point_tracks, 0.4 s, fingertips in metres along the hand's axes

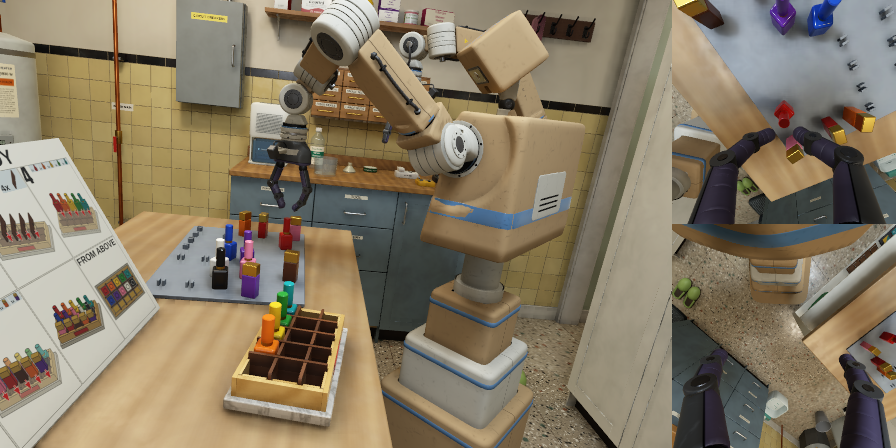R 180 -236 1203, -10 96 27, -68 13 -72, 126, tips 0 -74 146, 0 74 147. L -110 -47 1018, -10 96 27, -90 -20 39, 20, tips 0 19 146, 0 -18 146. Base. Camera 1223, 10 -96 -27
0: (406.9, 91.9, 1.170)
1: (415.1, 137.3, 1.255)
2: (384.6, 136.9, 1.150)
3 thumb: (0.000, -0.074, 0.146)
4 index: (0.000, 0.074, 0.147)
10: (291.6, 151.1, 0.986)
11: (280.6, 201.2, 1.026)
12: (295.1, 204.3, 1.010)
13 thumb: (0.000, 0.019, 0.146)
14 index: (0.000, -0.018, 0.146)
base: (0.000, 0.000, 0.000)

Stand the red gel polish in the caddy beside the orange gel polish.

0: (407.1, 91.7, 1.170)
1: (415.2, 137.2, 1.255)
2: (384.8, 136.8, 1.150)
10: (291.3, 154.0, 0.987)
11: (279.6, 203.7, 1.028)
12: (295.4, 207.2, 1.011)
13 thumb: (0.000, 0.022, 0.146)
14 index: (0.000, -0.021, 0.146)
